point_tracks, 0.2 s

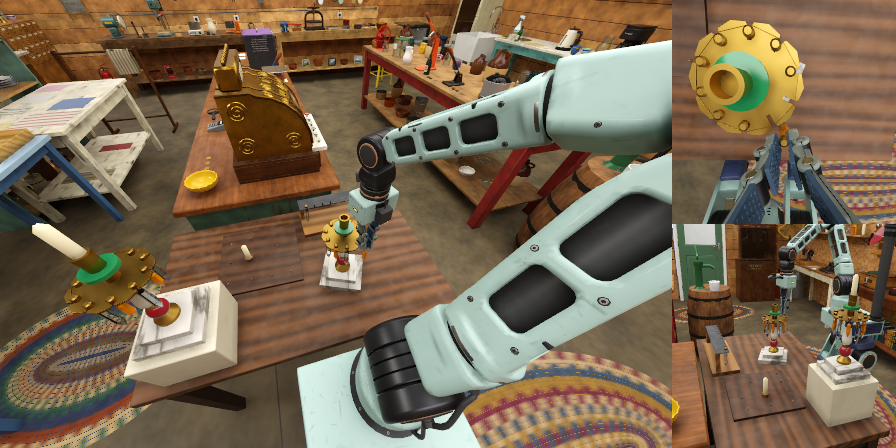R 83 52 618, 0 67 74, 86 -38 35, 11. Base. Camera 1523, 0 -67 -74
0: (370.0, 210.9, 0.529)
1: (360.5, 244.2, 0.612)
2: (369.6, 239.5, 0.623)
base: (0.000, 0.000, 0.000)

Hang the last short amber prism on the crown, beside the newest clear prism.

0: (366.9, 209.6, 0.532)
1: (358.4, 242.6, 0.616)
2: (366.4, 238.5, 0.625)
